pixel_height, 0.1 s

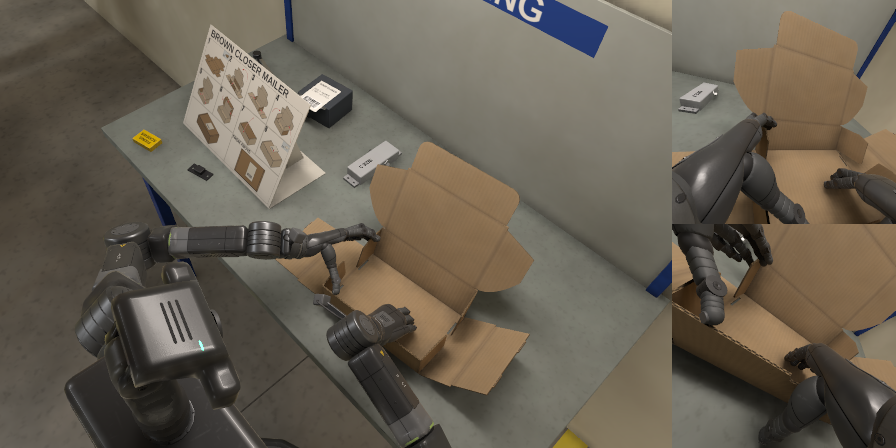R 102 1093 518, 3 100 3, 71 -4 70, 96, tips 15 -12 123, 21 106 124, 4 106 125, -13 107 122, -28 103 103. L 55 1021 647, 69 58 -43, -58 8 -81, 96, tips 19 33 109, 21 -125 110, 8 -128 110, -15 -129 107, -29 -119 90. Base. Camera 1107, 0 80 60, 100 0 0

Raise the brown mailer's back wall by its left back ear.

R381339000494500506499t500500500i500501500m499500502r500500500l500501499 L358267086493496505500t496501499i500497498m497499499r503502500l499497497 B500500500
